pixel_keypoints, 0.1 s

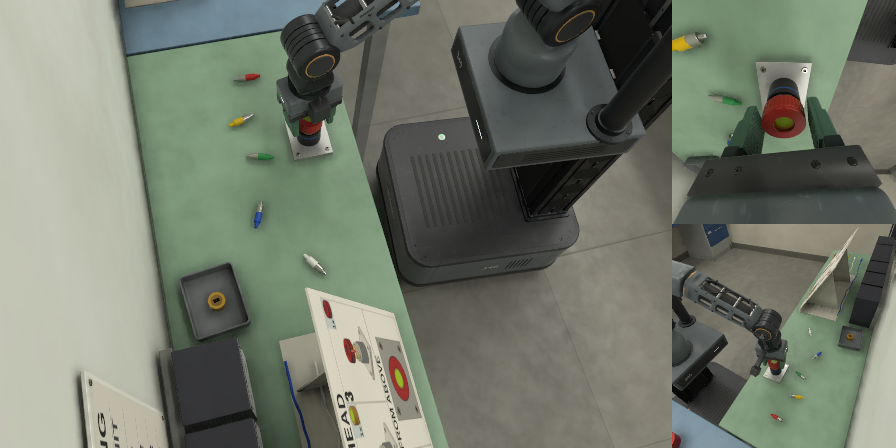R -46 -184 1090, -5 39 92, 90 -39 21, 54. Camera 1009, 5 -38 -92

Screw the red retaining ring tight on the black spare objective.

R473278500460353500485327500
